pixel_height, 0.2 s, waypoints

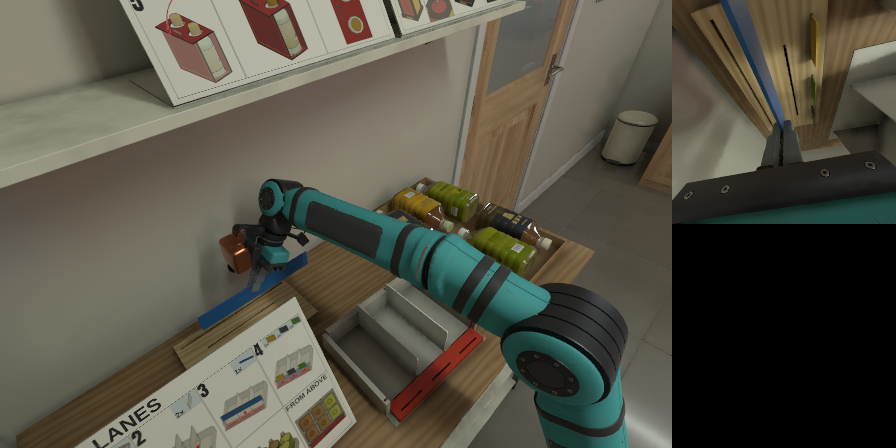R -236 626 558, -41 86 -32, 66 4 -75, 2. Camera 769, -4 63 78, 100 7 0

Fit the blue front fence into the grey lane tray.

R288283152500501498498
